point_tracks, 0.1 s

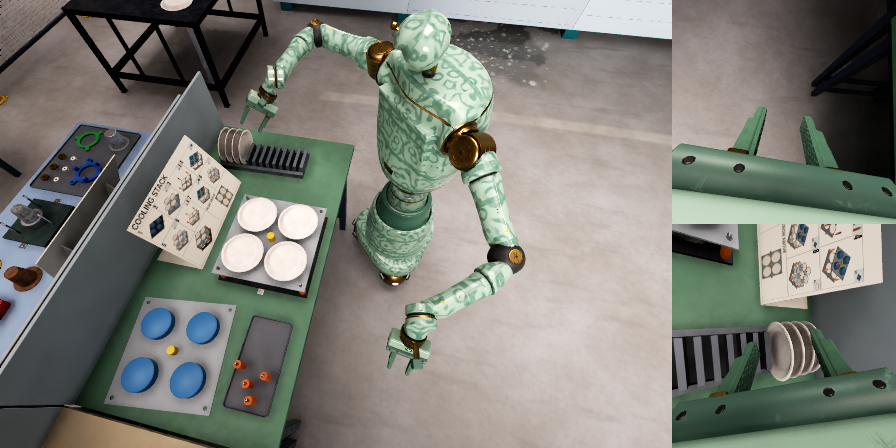R -329 -386 1235, -56 65 52, -81 -29 -51, 63. L 184 417 922, -17 85 50, -94 -29 18, 42. Base. Camera 1127, -2 -49 -87
0: (264.1, 97.7, 1.172)
1: (260.4, 128.6, 1.256)
2: (240.3, 119.1, 1.214)
10: (410.0, 338.7, 0.862)
11: (387.7, 362.0, 0.928)
12: (408.6, 370.0, 0.917)
base: (0.000, 0.000, 0.000)

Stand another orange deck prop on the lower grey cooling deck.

0: (264.1, 97.7, 1.172)
1: (260.4, 128.7, 1.256)
2: (240.3, 119.1, 1.214)
10: (409.9, 338.6, 0.862)
11: (387.6, 361.9, 0.928)
12: (408.5, 369.9, 0.917)
base: (0.001, 0.003, -0.008)
